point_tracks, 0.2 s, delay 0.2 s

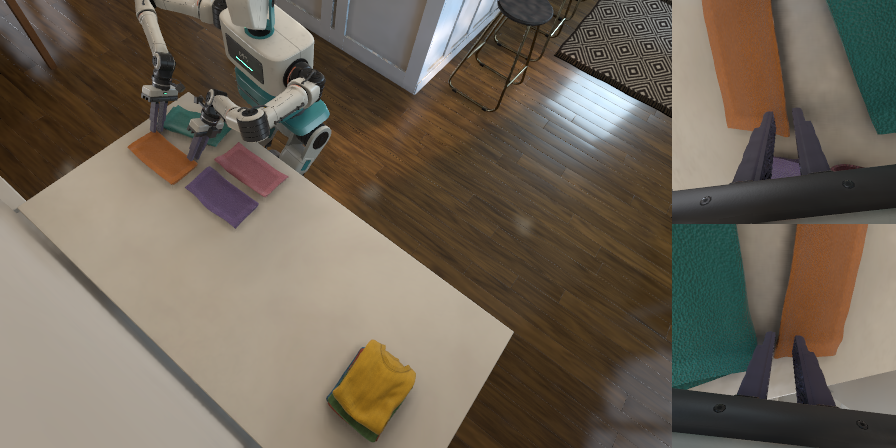R -709 -378 1609, -31 82 47, -46 30 -83, 22. L -545 -260 1562, -51 68 53, 46 -30 83, 22. Base. Camera 2128, 9 -47 -88
0: (158.8, 97.8, 1.552)
1: (160.1, 126.7, 1.627)
2: (151.2, 127.8, 1.592)
10: (203.2, 130.0, 1.498)
11: (196.8, 154.3, 1.579)
12: (188.6, 156.1, 1.544)
base: (0.000, 0.000, 0.000)

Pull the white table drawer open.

0: (159.1, 94.5, 1.543)
1: (163.1, 122.9, 1.628)
2: (151.4, 125.1, 1.584)
10: (203.6, 126.7, 1.490)
11: (200.0, 150.4, 1.581)
12: (189.1, 153.4, 1.537)
